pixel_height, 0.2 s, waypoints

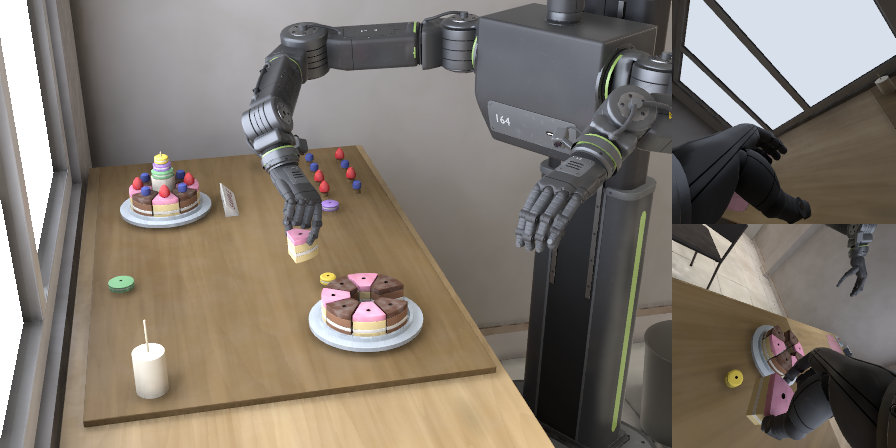R -70 694 1417, -12 98 -17, 68 -5 -73, 27, tips 13 11 105, 13 64 105, 6 38 53, -8 35 48, -18 34 43. L 252 532 1060, -26 93 -26, 66 37 66, 60, tips 13 -3 105, 17 -76 105, 4 -75 105, -10 -76 102, -23 -77 91. Base. Camera 803, -1 43 90, 100 1 0

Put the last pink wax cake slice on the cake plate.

R324237117499476499485t500516497i501485497m500500500r500500500l500501499 L539239271500500500500
